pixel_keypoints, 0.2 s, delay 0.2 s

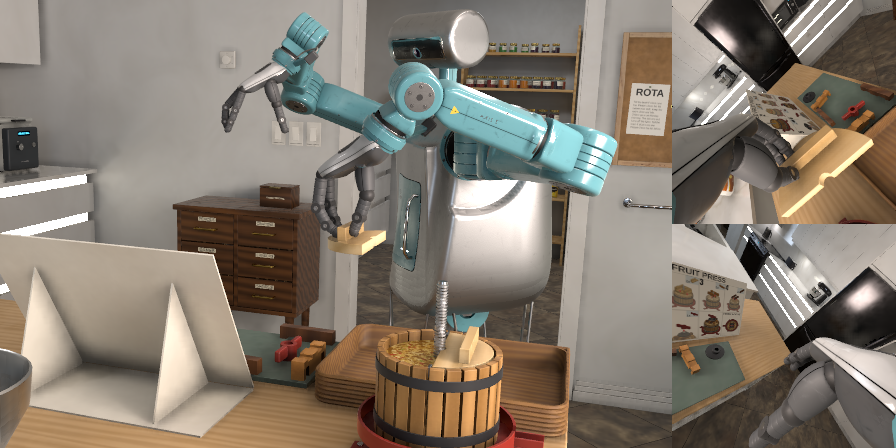R -167 -203 1581, -3 98 17, -99 -1 -14, 96, tips 15 -12 123, 21 106 124, 4 106 125. L 14 4 1103, 0 99 15, 95 5 -31, 8, tips 15 -35 124, 24 -58 125, 6 -58 126. Base. Camera 506, 3 -98 -18

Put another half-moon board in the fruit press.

R421267500447355500392353500 L549380416557513417543513416t502477491i498510496m500510495 B500500500
